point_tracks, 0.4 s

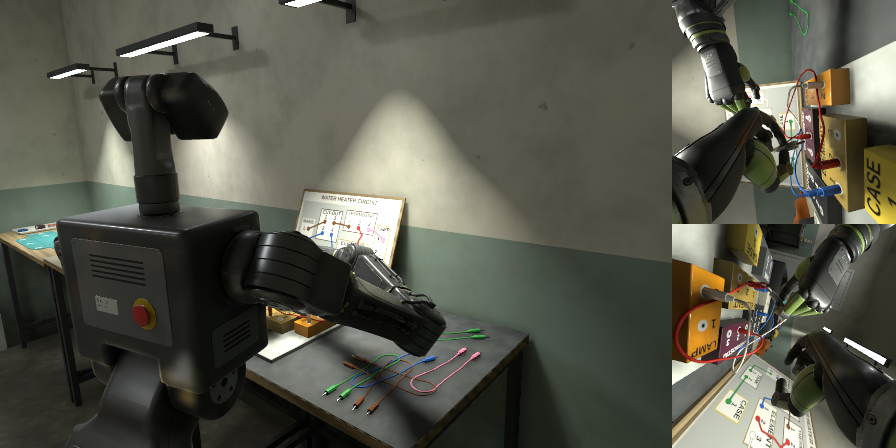R -34 134 1295, 9 23 97, -99 -9 12, 12, tips 17 28 107, 17 66 107, 7 43 74, -10 41 67, -21 39 60. L -157 187 1279, 1 44 90, -98 18 -8, 0, tips 16 -35 106, 20 -56 108, 7 -45 63, -10 -43 56, -22 -42 51. Base. Camera 564, -4 -98 -21
0: (318.0, 263.5, 1.179)
1: (328.8, 270.2, 1.293)
2: (317.9, 269.0, 1.297)
3: (0.017, 0.028, 0.107)
4: (0.017, 0.066, 0.107)
5: (0.007, 0.043, 0.074)
6: (-0.010, 0.041, 0.067)
7: (-0.021, 0.039, 0.060)
10: (274.4, 274.5, 1.171)
11: (276.4, 289.3, 1.278)
12: (283.4, 287.9, 1.280)
13: (0.016, -0.035, 0.106)
14: (0.020, -0.056, 0.108)
15: (0.007, -0.045, 0.063)
16: (-0.010, -0.043, 0.056)
17: (-0.022, -0.042, 0.051)
base: (0.000, 0.000, 0.000)

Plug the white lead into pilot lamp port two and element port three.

0: (318.0, 263.5, 1.179)
1: (328.9, 270.2, 1.293)
2: (317.8, 269.0, 1.297)
3: (0.017, 0.027, 0.107)
5: (0.007, 0.044, 0.073)
6: (-0.010, 0.041, 0.066)
10: (274.8, 279.4, 1.154)
11: (276.6, 292.8, 1.262)
12: (283.6, 291.4, 1.264)
13: (0.019, -0.045, 0.101)
14: (0.021, -0.047, 0.103)
16: (-0.011, -0.043, 0.055)
